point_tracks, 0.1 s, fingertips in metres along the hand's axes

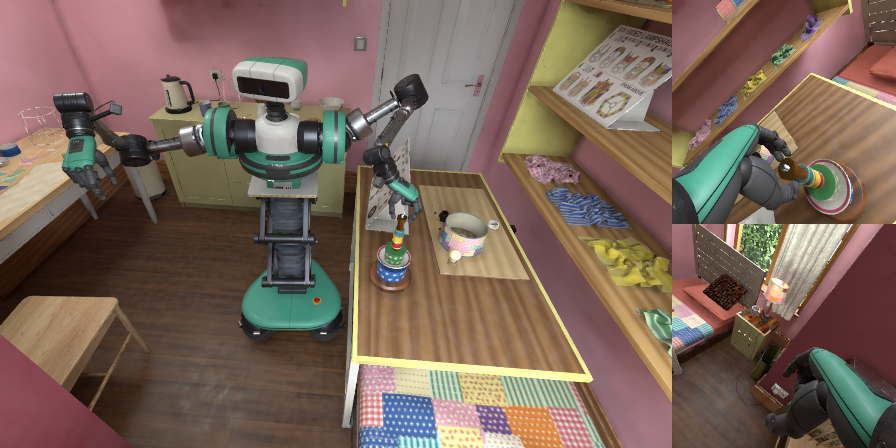R -614 -97 856, 13 76 64, 12 63 -77, 39, tips 15 10 125, 15 83 126, 6 44 74, -10 40 66, -21 39 59. L 211 -24 1019, -2 76 65, -98 -14 13, 36, tips 15 -21 124, 23 -72 125, 7 -72 125, -10 -41 65, -22 -40 58. Base. Camera 1705, 3 -77 -64
0: (77.4, 146.4, 0.779)
1: (111.1, 181.2, 0.879)
2: (101.6, 193.1, 0.834)
3 thumb: (0.015, 0.010, 0.125)
4 index: (0.015, 0.083, 0.126)
5 middle: (0.006, 0.044, 0.074)
6 ring: (-0.010, 0.040, 0.066)
7 little: (-0.021, 0.039, 0.059)
10: (407.6, 183.8, 0.942)
11: (392.3, 214.2, 1.023)
12: (410.0, 216.6, 1.016)
13 thumb: (0.015, -0.021, 0.124)
14 index: (0.023, -0.072, 0.125)
15 middle: (0.007, -0.072, 0.125)
16 ring: (-0.010, -0.041, 0.065)
17 little: (-0.022, -0.040, 0.058)
base: (0.000, 0.000, 0.000)

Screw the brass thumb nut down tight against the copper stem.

0: (77.3, 146.2, 0.779)
1: (111.0, 181.1, 0.879)
2: (101.5, 193.0, 0.834)
4 index: (0.015, 0.084, 0.126)
10: (407.2, 184.0, 0.942)
11: (392.3, 216.4, 1.015)
12: (409.2, 214.8, 1.023)
13 thumb: (0.016, -0.022, 0.124)
14 index: (0.023, -0.072, 0.126)
16 ring: (-0.010, -0.041, 0.066)
17 little: (-0.021, -0.040, 0.059)
